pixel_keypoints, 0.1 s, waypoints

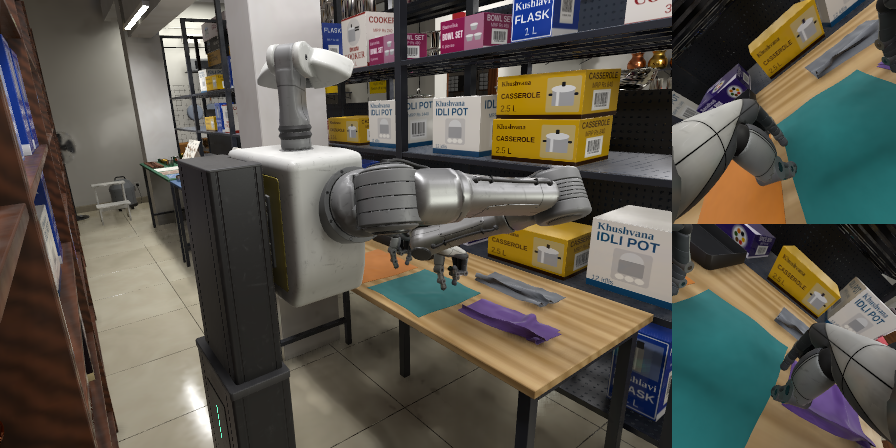R 329 171 1240, 6 96 28, 84 -20 50, 16, tips 15 28 134, 16 73 135, 7 47 80, -11 43 71. L 218 128 1408, 6 96 28, -84 20 -51, 16, tips 15 -28 134, 16 -73 135, 7 -47 80, -11 -44 71. Base. Camera 597, -6 -96 -28

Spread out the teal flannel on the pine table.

R610529507605588508613583507t499500500i500500500m499500500r500500500 L563506506558559504568554508t500500500i500500500m500500501r500501500 B500500500
